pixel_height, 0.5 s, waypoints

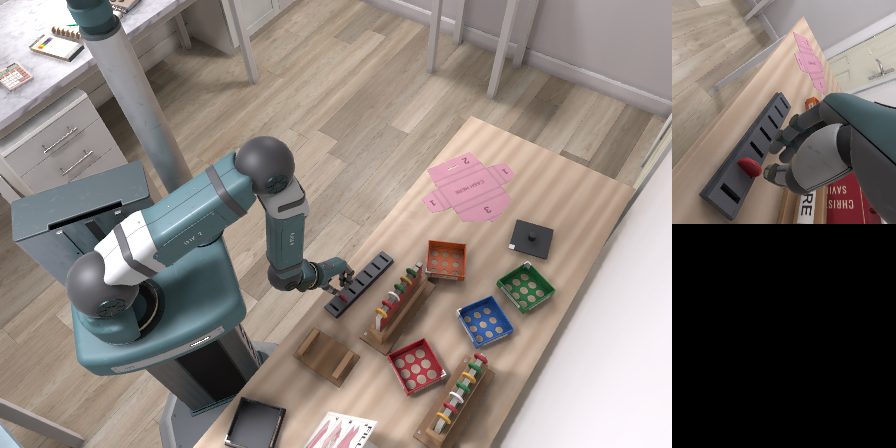R -70 1212 613, 22 96 -15, 68 -4 73, 12, tips 15 34 124, 24 60 126, 6 60 125. Base. Camera 1285, -6 83 56, 100 7 0

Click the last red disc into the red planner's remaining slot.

R339291047499500502501t499500500i500500500m500500500 B500500500
